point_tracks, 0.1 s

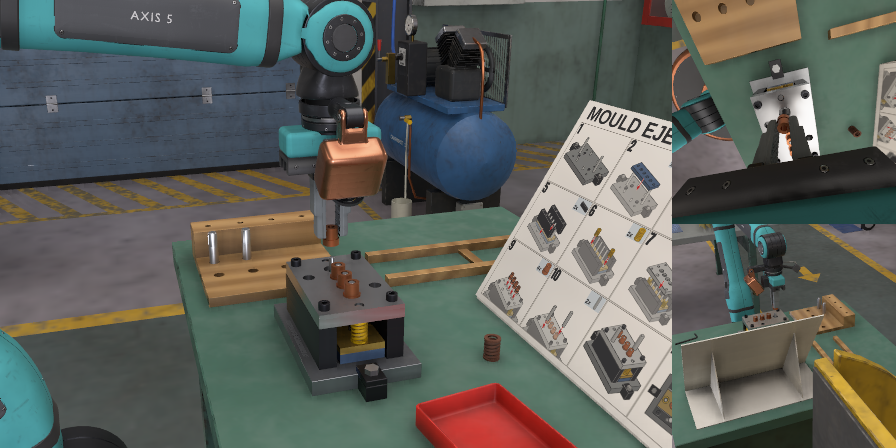R -6 2 861, 1 94 34, 96 -10 27, 16. Camera 431, -1 -94 -34
0: (328.7, 126.2, 0.821)
1: (315.4, 226.2, 0.857)
2: (343.9, 223.1, 0.866)

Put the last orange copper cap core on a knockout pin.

0: (329.2, 131.0, 0.821)
1: (322.4, 230.2, 0.859)
2: (338.3, 228.4, 0.864)
